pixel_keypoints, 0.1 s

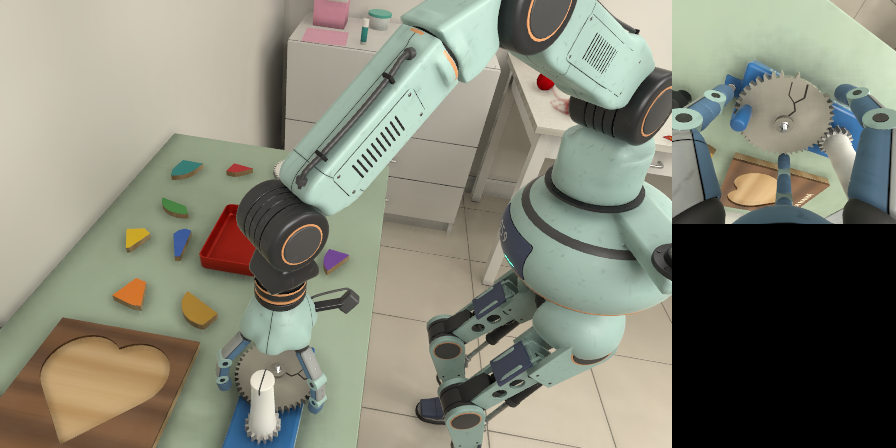R -79 198 653, -9 78 61, -21 59 -78, 123, tips 0 -69 147, 60 35 147, -60 35 147. Base. Camera 606, 9 -78 -62

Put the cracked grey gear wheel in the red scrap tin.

R443627500455659498425785503t500504500i498499500m502499500
